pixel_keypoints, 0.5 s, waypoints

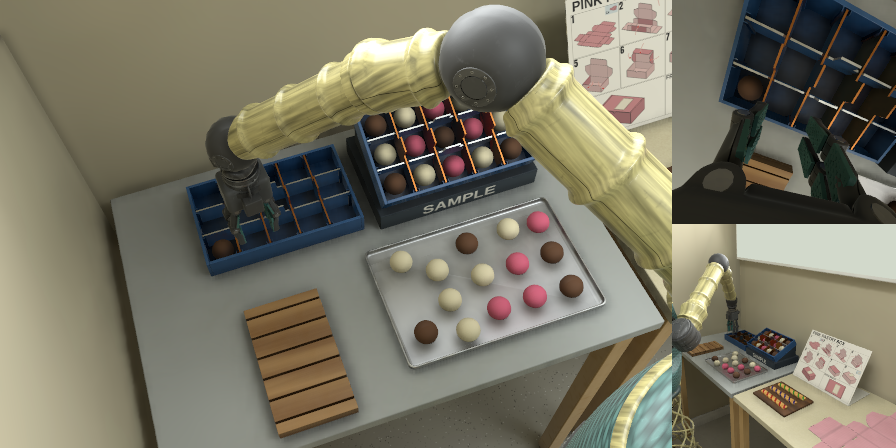R -150 -3 1360, 5 53 84, 91 -37 18, 52. Base. Camera 2100, -6 -54 -84

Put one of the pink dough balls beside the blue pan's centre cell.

R523451484514529478535485491 B500500500
